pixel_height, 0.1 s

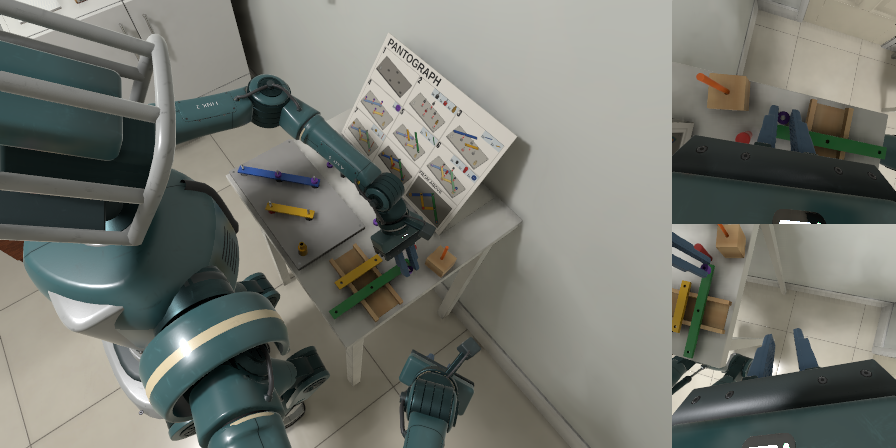R 164 813 162, 26 86 43, 86 -1 -50, 27. L 135 869 386, 30 87 -40, -81 1 -59, 17. Base. Camera 928, -3 87 50, 100 4 0

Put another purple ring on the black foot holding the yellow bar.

R438364115 L389252070500495500496 B500500500
